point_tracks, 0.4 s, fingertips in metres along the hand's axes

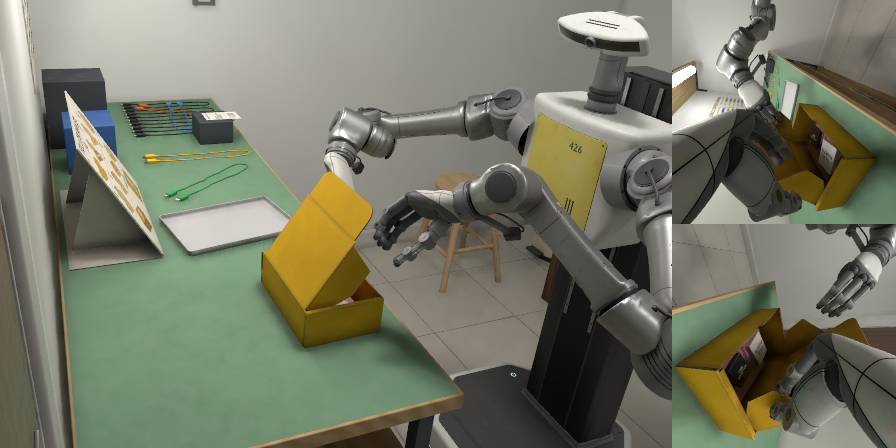R -49 -2 1286, -68 74 -2, 47 41 -78, 0, tips 16 32 133, 23 45 132, 6 47 133, -11 48 129. L 100 44 1106, -70 71 13, 35 49 -80, 43, tips 13 -18 134, 25 -77 135, 8 -77 135, -11 -73 131. Base. Camera 1510, 7 -89 -44
0: (350.7, 178.6, 1.288)
1: (308.5, 220.2, 1.293)
2: (312.9, 224.2, 1.278)
3 thumb: (0.016, 0.032, 0.133)
4 index: (0.023, 0.045, 0.132)
5 middle: (0.006, 0.047, 0.133)
6 ring: (-0.011, 0.048, 0.129)
10: (441.7, 199.3, 1.090)
11: (400.1, 257.9, 1.081)
12: (384.8, 239.1, 1.131)
13 thumb: (0.013, -0.018, 0.134)
14 index: (0.025, -0.077, 0.135)
15 middle: (0.008, -0.077, 0.135)
16 ring: (-0.011, -0.073, 0.131)
base: (0.000, 0.000, 0.000)

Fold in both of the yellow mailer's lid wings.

0: (350.2, 179.1, 1.289)
1: (308.1, 220.6, 1.294)
2: (312.4, 224.6, 1.278)
3 thumb: (0.017, 0.060, 0.123)
4 index: (0.018, 0.028, 0.122)
5 middle: (0.005, 0.042, 0.130)
6 ring: (-0.011, 0.047, 0.129)
10: (441.5, 214.3, 1.034)
11: (414.0, 288.3, 1.039)
12: (383.4, 252.5, 1.100)
13 thumb: (0.010, 0.000, 0.134)
14 index: (0.025, -0.094, 0.136)
15 middle: (0.007, -0.094, 0.136)
16 ring: (-0.011, -0.095, 0.131)
